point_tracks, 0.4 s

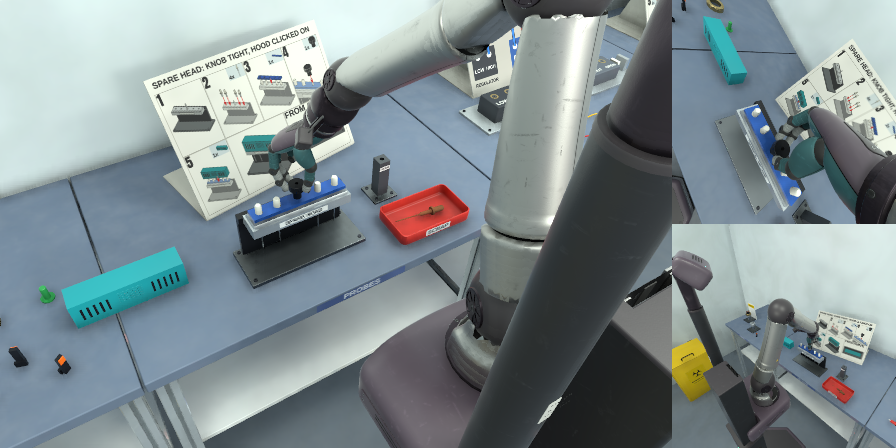R -71 -72 952, 8 74 67, -89 -25 37, 21, tips 14 28 124, 25 64 125, 5 64 125, -10 43 56, -22 42 51. Base. Camera 1657, 1 -70 -71
0: (285.8, 125.2, 0.871)
1: (305.4, 185.3, 0.944)
2: (285.5, 180.3, 0.960)
3: (0.014, 0.028, 0.124)
4: (0.025, 0.064, 0.125)
5: (0.005, 0.064, 0.125)
6: (-0.010, 0.043, 0.056)
7: (-0.022, 0.042, 0.051)
base: (0.000, 0.000, 0.000)

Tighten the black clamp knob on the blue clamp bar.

0: (288.5, 124.0, 0.873)
1: (298.8, 186.3, 0.943)
2: (291.4, 179.2, 0.960)
3: (0.017, 0.043, 0.121)
4: (0.023, 0.056, 0.123)
5: (0.006, 0.057, 0.123)
7: (-0.021, 0.042, 0.051)
